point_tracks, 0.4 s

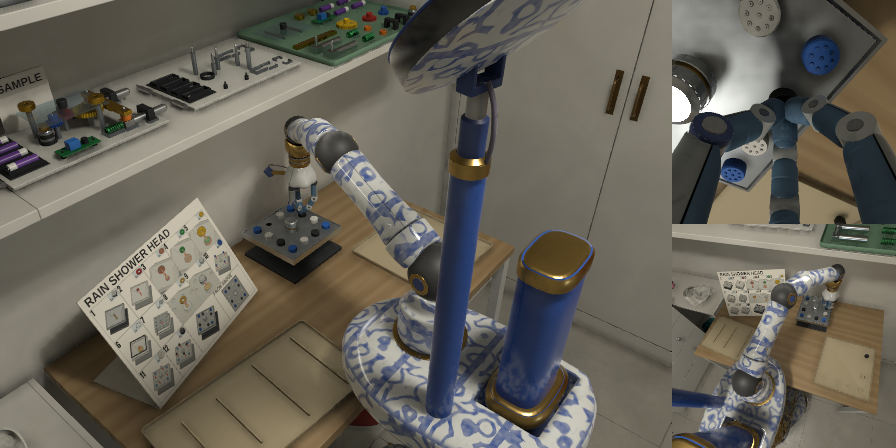R -99 -46 1778, 1 81 59, 60 -47 64, 0, tips 0 -7 147, 7 4 147, -5 4 147. Base. Camera 1118, -2 -81 -59
0: (299.1, 171.3, 1.708)
1: (298.7, 208.5, 1.772)
2: (303.1, 205.4, 1.785)
3: (0.000, -0.007, 0.147)
4: (0.007, 0.004, 0.147)
5: (-0.005, 0.004, 0.147)
base: (0.000, 0.000, 0.000)

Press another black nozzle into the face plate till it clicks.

0: (306.7, 164.4, 1.700)
1: (303.1, 204.2, 1.756)
2: (313.3, 197.0, 1.786)
3: (0.000, -0.023, 0.146)
4: (0.021, 0.012, 0.146)
5: (-0.021, 0.012, 0.147)
